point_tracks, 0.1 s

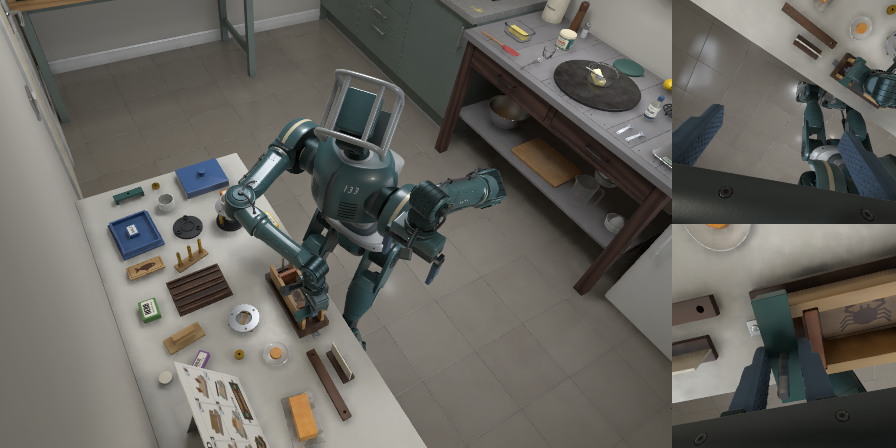R -76 259 1536, -9 64 76, -50 -69 52, 27. L 162 88 1123, -9 64 76, -76 -54 37, 110. Base. Camera 1449, 9 -64 -76
0: (312.3, 286.2, 1.445)
1: (314.0, 313.3, 1.524)
2: (306.7, 301.4, 1.549)
10: (418.2, 228.4, 1.032)
11: (383.8, 246.1, 1.147)
12: (430.7, 278.8, 1.099)
base: (0.000, 0.000, 0.000)

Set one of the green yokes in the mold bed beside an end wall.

0: (312.2, 287.0, 1.449)
1: (313.0, 312.5, 1.531)
2: (307.6, 303.6, 1.550)
10: (418.2, 228.4, 1.032)
11: (383.8, 246.1, 1.147)
12: (430.8, 278.8, 1.099)
